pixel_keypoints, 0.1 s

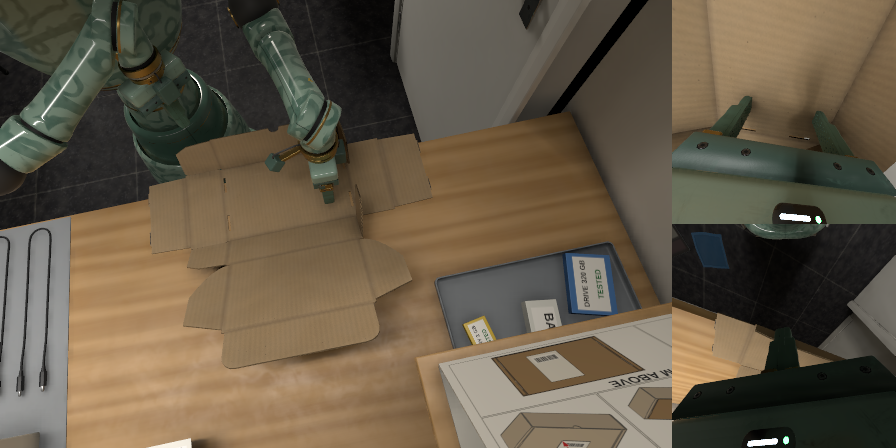R -305 -205 811, 15 47 87, 65 -72 27, 0. L -22 -95 845, 6 33 94, -17 -93 34, 85. Base. Camera 1578, -6 -33 -94

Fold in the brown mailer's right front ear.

R314274500343350501351340501 L485388510486396510494467508 B500500500
